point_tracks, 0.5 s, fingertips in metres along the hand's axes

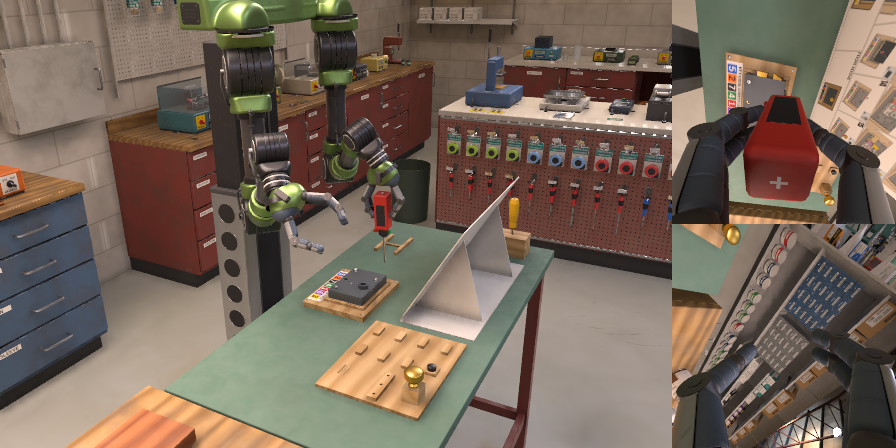R -14 17 1276, 77 56 -31, 61 -78 12, 60, tips 0 -39 145, 12 38 146, -12 38 146. L 135 -32 1771, 4 92 39, 91 13 -39, 36, tips 0 26 144, 12 -27 146, -12 -27 146. Base. Camera 1760, -3 -93 -38
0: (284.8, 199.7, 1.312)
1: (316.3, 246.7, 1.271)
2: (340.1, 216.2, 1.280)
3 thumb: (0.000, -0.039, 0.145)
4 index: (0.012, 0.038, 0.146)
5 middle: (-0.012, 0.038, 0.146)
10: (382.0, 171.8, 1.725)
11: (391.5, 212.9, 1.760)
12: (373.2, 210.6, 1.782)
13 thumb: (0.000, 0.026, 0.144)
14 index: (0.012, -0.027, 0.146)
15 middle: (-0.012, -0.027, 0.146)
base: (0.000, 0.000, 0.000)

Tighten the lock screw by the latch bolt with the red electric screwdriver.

0: (284.7, 199.8, 1.312)
1: (316.2, 246.9, 1.271)
2: (340.1, 216.3, 1.280)
3 thumb: (0.000, -0.040, 0.145)
5 middle: (-0.012, 0.039, 0.147)
10: (374.1, 184.2, 1.716)
11: (380.4, 225.5, 1.752)
12: (367.6, 223.0, 1.771)
13 thumb: (0.000, 0.000, 0.134)
14 index: (0.012, -0.003, 0.138)
15 middle: (-0.012, -0.003, 0.138)
